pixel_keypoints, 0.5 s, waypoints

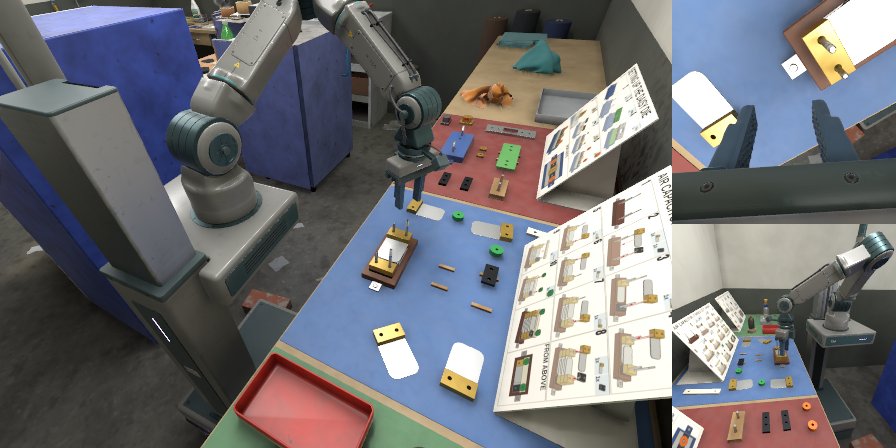R 174 -59 789, 6 76 65, -86 37 -36, 45. Base. Camera 588, -5 -75 -66

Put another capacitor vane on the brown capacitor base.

R580397585589459556563457598 B500500500
